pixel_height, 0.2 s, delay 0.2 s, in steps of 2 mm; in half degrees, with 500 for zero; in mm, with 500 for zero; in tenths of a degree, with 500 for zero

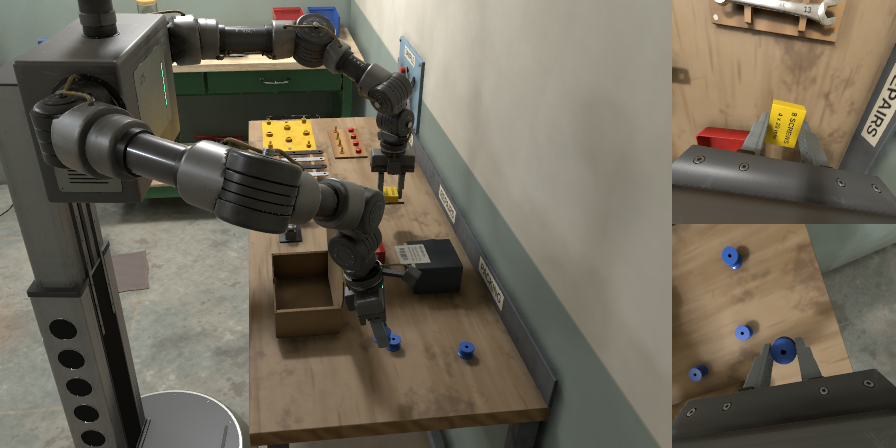R 95 781 897, 27 96 -1, -3 0 -100, 31. L 153 791 1470, -1 100 0, 100 1 2, 39. Base. Camera 1742, 1 52 86, 100 -1 0

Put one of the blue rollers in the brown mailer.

R325312487500505501494 L389192475500500500497 B500500500
